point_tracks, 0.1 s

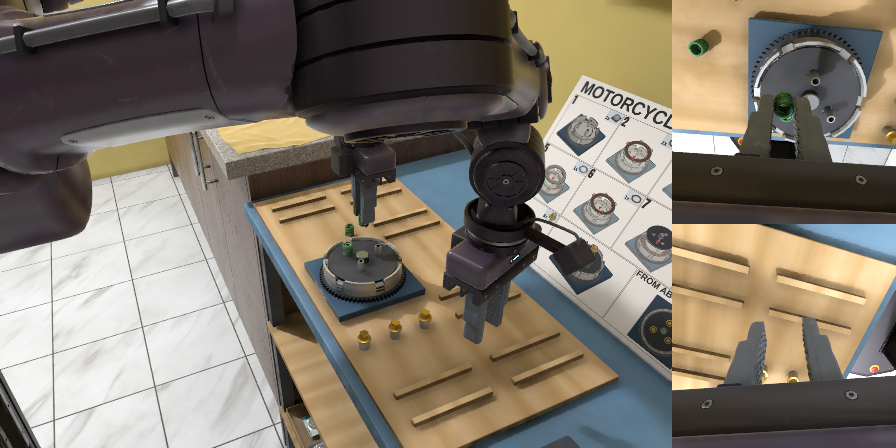R 171 114 651, 4 83 55, -72 40 -56, 29. L 43 -20 861, 3 83 55, 40 50 -77, 16. Base. Camera 580, -4 -83 -55
0: (495.1, 236.8, 0.584)
1: (494.5, 311.3, 0.664)
2: (470.1, 332.5, 0.637)
10: (362.4, 138.6, 0.795)
11: (368.2, 215.9, 0.847)
12: (357.9, 204.7, 0.875)
base: (0.000, 0.000, 0.000)

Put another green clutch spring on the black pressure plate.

0: (494.8, 236.7, 0.584)
1: (494.3, 311.1, 0.664)
2: (469.9, 332.4, 0.637)
10: (373.7, 143.4, 0.779)
11: (378.8, 221.2, 0.833)
12: (369.1, 211.0, 0.858)
